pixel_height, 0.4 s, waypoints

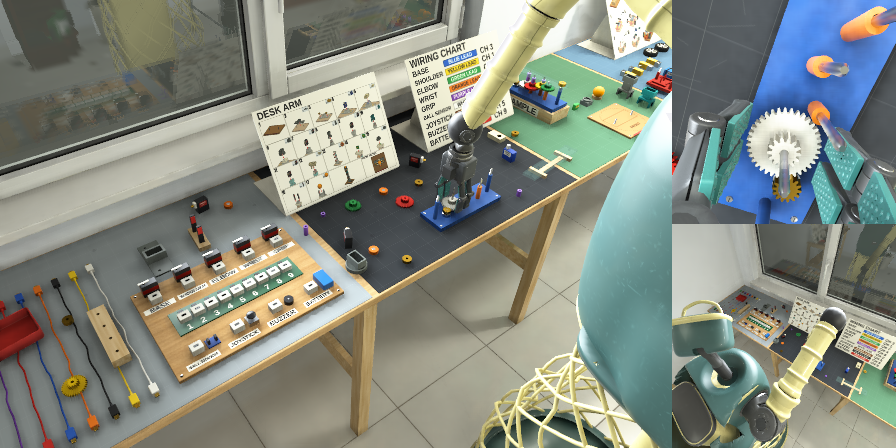R 328 971 1203, 0 100 0, 65 0 -76, 60. Base. Camera 1017, 0 66 75, 100 0 0

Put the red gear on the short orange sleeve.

R453175124500504500506 B500500500
